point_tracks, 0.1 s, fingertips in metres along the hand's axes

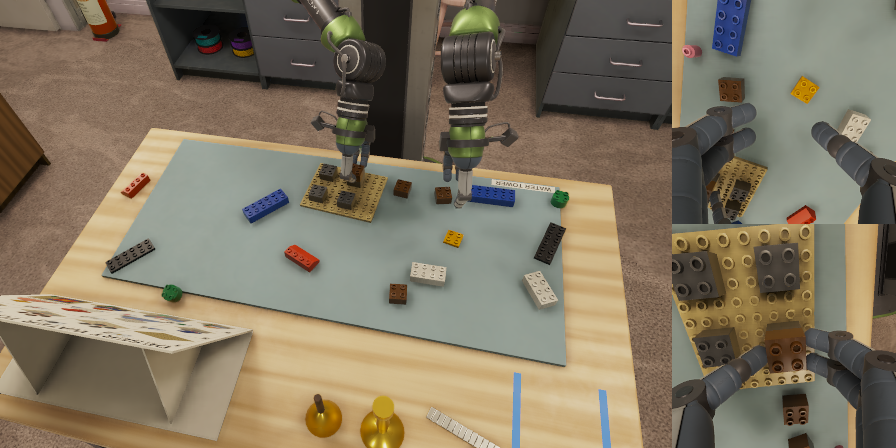R 40 -116 1039, 9 56 82, 32 -80 51, 28, tips 0 -21 143, 12 24 146, -12 24 146. L 221 -67 892, 7 60 80, 0 80 -60, 46, tips 0 32 145, 12 -31 147, -12 -31 147. Base. Camera 816, -6 -60 -80
0: (350.5, 128.2, 0.940)
1: (350.4, 177.3, 1.027)
2: (357.3, 160.5, 1.051)
3 thumb: (0.000, -0.021, 0.143)
4 index: (0.012, 0.024, 0.146)
5 middle: (-0.012, 0.024, 0.146)
10: (465.1, 138.2, 0.797)
11: (458.2, 200.5, 0.872)
12: (453.0, 173.3, 0.912)
13 thumb: (0.000, 0.032, 0.145)
14 index: (0.012, -0.031, 0.147)
15 middle: (-0.012, -0.031, 0.147)
base: (0.000, 0.000, 0.000)

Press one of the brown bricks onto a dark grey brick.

0: (351.0, 127.7, 0.940)
1: (350.5, 177.5, 1.026)
2: (357.8, 159.6, 1.052)
3 thumb: (0.000, -0.023, 0.143)
4 index: (0.012, 0.027, 0.146)
5 middle: (-0.012, 0.027, 0.146)
10: (458.4, 134.7, 0.843)
11: (452.4, 194.0, 0.919)
12: (447.7, 168.4, 0.959)
13 thumb: (0.000, 0.032, 0.146)
